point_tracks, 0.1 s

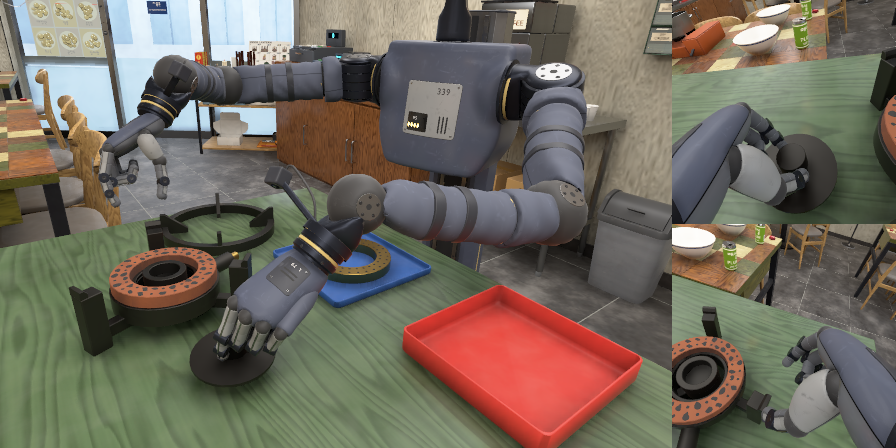R -319 -46 727, 21 98 4, -84 20 -51, 35, tips 15 12 124, 15 81 125, 6 44 74, -10 41 66, -22 39 59. L -121 143 545, -44 77 47, 48 -25 84, 17, tips 24 -24 124, 15 -67 125, 6 -45 63, -10 -43 56, -22 -42 51. Camera 1194, 2 -92 -40
0: (120.5, 120.8, 0.722)
1: (155.1, 191.5, 0.741)
2: (118.6, 197.1, 0.713)
3: (0.015, 0.012, 0.124)
4: (0.015, 0.081, 0.125)
5: (0.006, 0.044, 0.074)
6: (-0.010, 0.041, 0.066)
7: (-0.022, 0.039, 0.059)
10: (271.9, 270.2, 0.488)
11: (244.9, 334.6, 0.560)
12: (224.8, 348.8, 0.530)
13: (0.024, -0.024, 0.124)
14: (0.015, -0.067, 0.125)
15: (0.006, -0.045, 0.063)
16: (-0.010, -0.043, 0.056)
17: (-0.022, -0.042, 0.051)

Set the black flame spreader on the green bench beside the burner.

0: (120.6, 120.8, 0.722)
1: (155.3, 191.5, 0.741)
2: (118.6, 197.1, 0.713)
4: (0.015, 0.082, 0.125)
7: (-0.021, 0.039, 0.060)
10: (272.6, 272.1, 0.489)
11: (242.1, 338.6, 0.556)
12: (229.5, 347.6, 0.536)
13: (0.024, -0.027, 0.123)
14: (0.015, -0.064, 0.124)
16: (-0.011, -0.043, 0.056)
17: (-0.022, -0.042, 0.050)
